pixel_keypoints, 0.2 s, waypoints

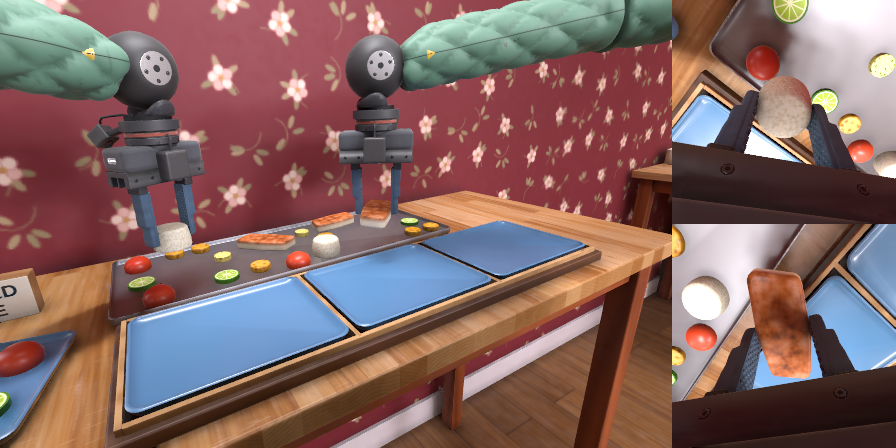R 67 -30 582, 4 95 31, 99 1 -17, 47. L -234 10 499, 4 95 31, 51 -29 81, 47. Camera 1115, -5 -95 -31

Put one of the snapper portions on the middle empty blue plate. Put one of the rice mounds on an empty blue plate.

R543359410524479429564483399 L313379411352508417309531415
